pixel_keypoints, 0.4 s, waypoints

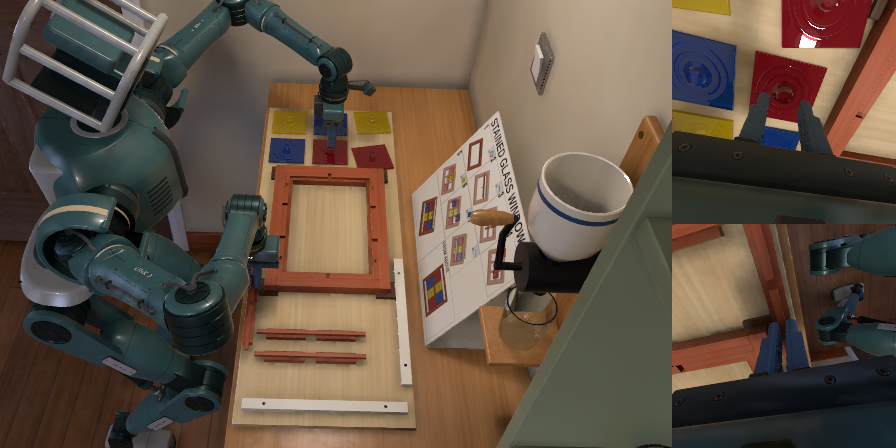R -168 116 1326, -4 66 75, -100 -3 -2, 7. L -10 -216 1608, -4 67 74, -1 74 -67, 32. Base. Camera 1118, 4 -67 -74

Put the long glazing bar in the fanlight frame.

R425491489433551490422550490 L497309500 B500500500
